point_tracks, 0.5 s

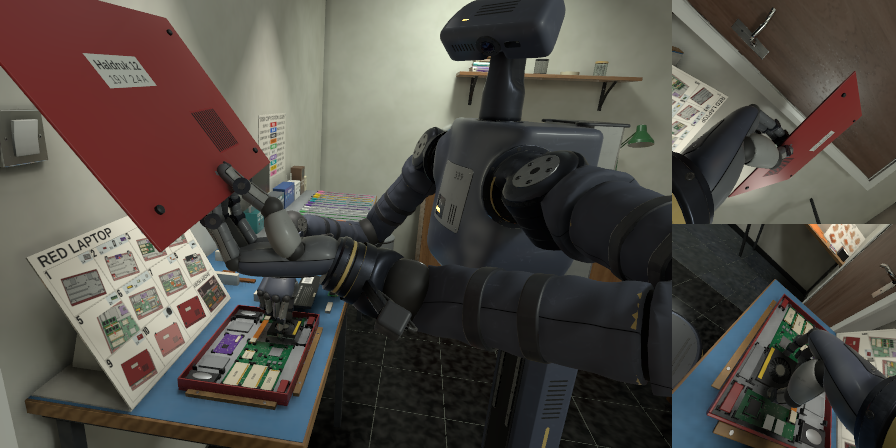R -114 222 916, -5 96 29, -15 28 -95, 38, tips 15 11 125, 15 83 126, 6 46 62, -11 42 56, -22 42 51. L -109 -43 398, -47 -87 -17, 88 -46 -8, 0, tips 15 -41 124, 20 -53 125, 5 -51 125, -12 -48 117, -28 -53 108. Base. Camera 522, 4 -96 -29
0: (284.1, 273.3, 0.881)
1: (287.0, 316.7, 0.943)
2: (279.9, 330.0, 0.888)
3: (0.015, 0.011, 0.125)
4: (0.015, 0.083, 0.126)
5: (0.006, 0.046, 0.062)
6: (-0.011, 0.042, 0.056)
7: (-0.022, 0.042, 0.051)
10: (282.3, 282.9, 0.419)
11: (230.2, 173.0, 0.397)
12: (212.3, 182.8, 0.399)
13: (0.015, -0.041, 0.124)
14: (0.020, -0.053, 0.125)
15: (0.005, -0.051, 0.125)
16: (-0.012, -0.048, 0.117)
17: (-0.028, -0.053, 0.108)
base: (0.000, 0.000, 0.000)

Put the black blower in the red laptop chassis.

0: (284.7, 276.0, 0.883)
1: (286.1, 320.2, 0.940)
2: (280.6, 330.3, 0.899)
3: (0.016, 0.027, 0.123)
4: (0.016, 0.068, 0.124)
5: (0.006, 0.045, 0.063)
6: (-0.011, 0.043, 0.056)
7: (-0.021, 0.041, 0.052)
10: (282.1, 282.7, 0.419)
11: (230.2, 172.7, 0.397)
12: (212.2, 182.4, 0.399)
13: (0.015, -0.079, 0.101)
14: (0.019, -0.029, 0.112)
15: (0.005, -0.041, 0.119)
16: (-0.011, -0.046, 0.116)
